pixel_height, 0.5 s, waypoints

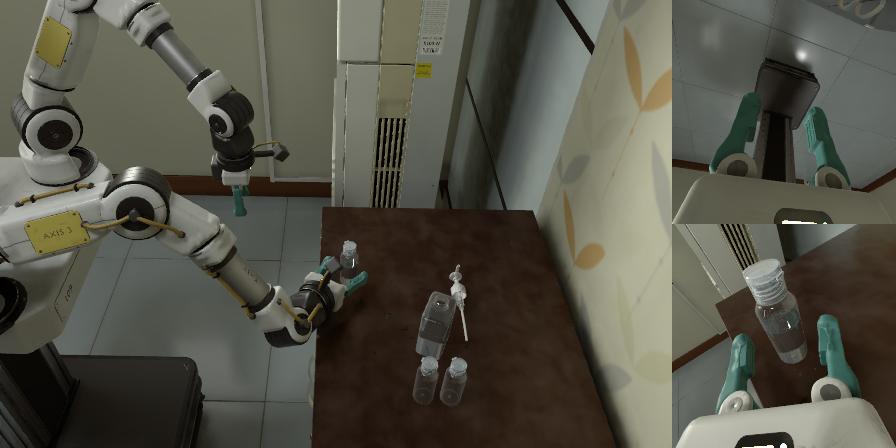R 26 829 746, 50 21 84, 86 0 -51, 62. L -176 740 851, -1 100 0, 4 0 -100, 43. Camera 870, 1 69 73, 100 -1 0

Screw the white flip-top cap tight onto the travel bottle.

R327282070500501500500 L240199130
